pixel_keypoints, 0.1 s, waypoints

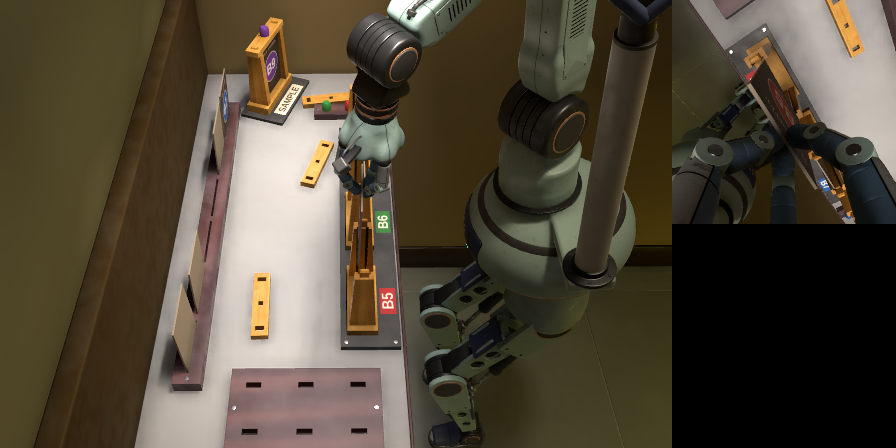R 45 -58 1084, -7 66 75, -49 -68 55, 1, tips 0 -8 146, 10 5 147, -7 3 146. Base. Camera 1095, -1 -66 -75

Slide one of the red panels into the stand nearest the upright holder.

R533351496529444497523434495t500505497i491495495m506497497 B500500500
